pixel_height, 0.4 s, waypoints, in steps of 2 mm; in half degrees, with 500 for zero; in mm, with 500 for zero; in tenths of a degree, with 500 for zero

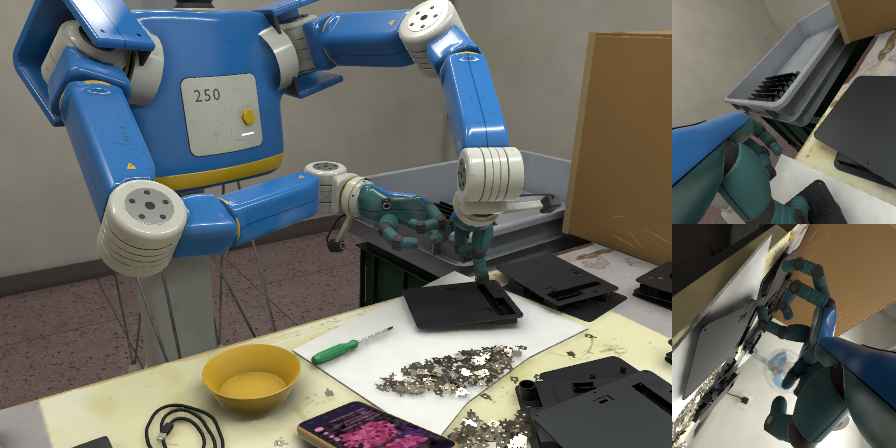R 126 299 769, 21 18 -96, 97 -14 18, 5, tips 18 32 107, 18 62 108, 6 43 74. L 215 377 855, 8 99 7, 12 6 -99, 34, tips 15 -10 115, 15 -84 116, 6 -34 76. Base. Camera 1155, 0 33 94, 100 0 0

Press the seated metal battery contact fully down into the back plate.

R425243428500500500499t500500500i500500500m500500499 L471270389500500500501t500501500i500500500m500499499 B500500500
